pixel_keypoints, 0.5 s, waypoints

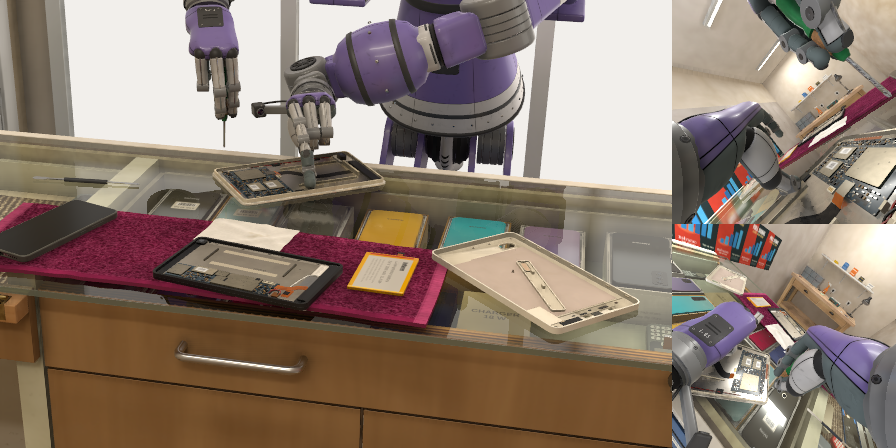R -151 -160 1488, 3 96 29, 14 28 -95, 2, tips 15 38 125, 24 53 125, 6 57 126, -10 42 58. L -38 -78 1436, 9 89 -45, 3 44 90, 46, tips 14 -6 124, 15 -90 124, 7 -44 74, -10 -40 66. Camera 538, 2 -92 -39

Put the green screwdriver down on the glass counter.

R384187499389318497390322500t499507498i499499499m500494498r500501500 L464300500472432502469393498t502507499i500500500m500500500r500500500
